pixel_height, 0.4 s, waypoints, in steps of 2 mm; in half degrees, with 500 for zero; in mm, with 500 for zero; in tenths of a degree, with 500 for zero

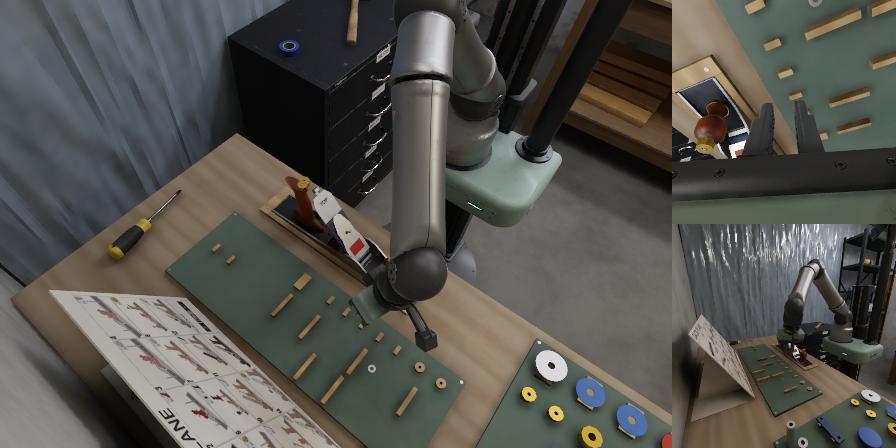R 80 724 328, -18 96 21, -83 -3 -56, 19. Base. Camera 1639, 2 82 57, 100 -3 0

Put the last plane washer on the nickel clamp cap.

R373353446476515481500 B500500500
